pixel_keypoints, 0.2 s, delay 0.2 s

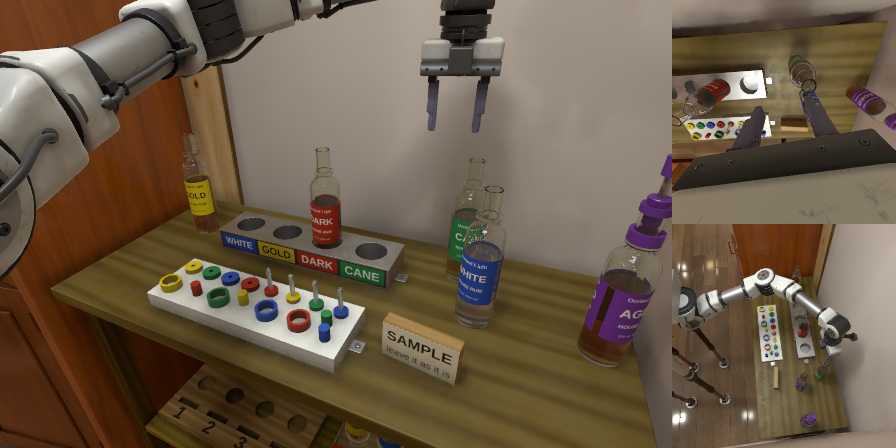R 187 -161 615, 3 88 48, 96 11 -27, 56. Base. Camera 457, -4 -88 -48

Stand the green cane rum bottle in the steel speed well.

R654249499618370497667371505 B500500500
